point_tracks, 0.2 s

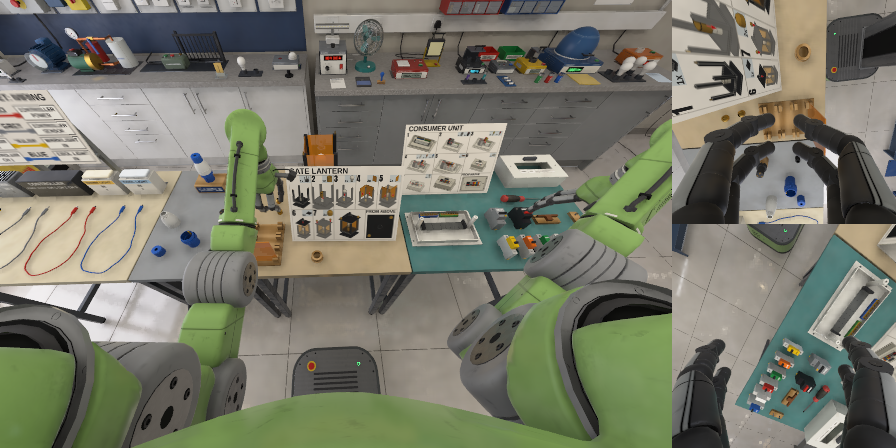R 588 1 579, 0 55 83, -55 -70 46, 126, tips 18 -74 147, 18 74 147, -18 74 147, -18 -74 147. L -193 -65 689, 0 54 84, -10 84 -54, 20, tips 18 18 147, 18 -18 147, -18 -18 147, -18 18 146. Base. Head -2 56. Camera 801, 0 -56 -83
0: (610.1, 192.5, 0.479)
1: (593.1, 244.4, 0.545)
2: (535.3, 204.9, 0.613)
3: (0.018, -0.074, 0.147)
4: (0.018, 0.074, 0.147)
5: (-0.018, 0.074, 0.147)
6: (-0.018, -0.074, 0.147)
10: (261.6, 173.8, 0.588)
11: (270.7, 207.2, 0.679)
12: (273.9, 197.0, 0.700)
13: (0.018, 0.018, 0.147)
14: (0.018, -0.018, 0.147)
15: (-0.018, -0.018, 0.147)
16: (-0.018, 0.018, 0.146)
base: (0.000, 0.000, 0.000)
head: (-0.042, 0.980)

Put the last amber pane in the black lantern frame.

0: (609.1, 192.1, 0.481)
1: (592.3, 243.9, 0.547)
2: (534.8, 204.6, 0.615)
10: (249.1, 192.1, 0.593)
11: (260.2, 222.8, 0.684)
12: (262.8, 212.2, 0.705)
14: (0.018, -0.019, 0.147)
16: (-0.018, 0.019, 0.146)
